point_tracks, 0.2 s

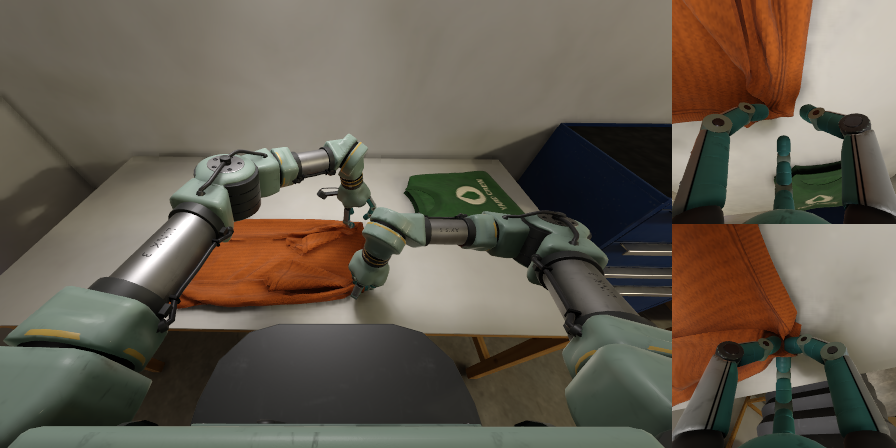R 62 168 604, -14 66 74, 50 70 -52, 5, tips 0 -12 144, 8 3 142, -10 5 143. L 65 -23 729, 14 59 79, -49 -65 58, 42, tips 0 29 147, 25 -14 147, -25 -15 147. Base. Head 0 48. Camera 1387, 0 -67 -75
0: (370.2, 262.7, 0.516)
1: (355.9, 282.7, 0.611)
2: (361.1, 290.6, 0.598)
3: (0.000, -0.012, 0.144)
4: (0.008, 0.003, 0.142)
5: (-0.010, 0.005, 0.143)
10: (352.0, 189.2, 0.634)
11: (350.1, 209.9, 0.747)
12: (360.7, 222.2, 0.711)
13: (0.000, 0.029, 0.147)
14: (0.025, -0.014, 0.147)
15: (-0.025, -0.015, 0.147)
base: (0.000, 0.000, 0.000)
head: (0.001, 0.836)

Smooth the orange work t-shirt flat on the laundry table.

0: (372.6, 263.1, 0.517)
1: (355.6, 282.5, 0.612)
2: (361.2, 291.2, 0.599)
3: (0.000, 0.006, 0.133)
4: (-0.012, -0.007, 0.128)
5: (0.013, -0.007, 0.127)
10: (347.9, 180.9, 0.613)
11: (347.3, 203.8, 0.726)
12: (358.0, 215.8, 0.689)
head: (-0.001, 0.836)
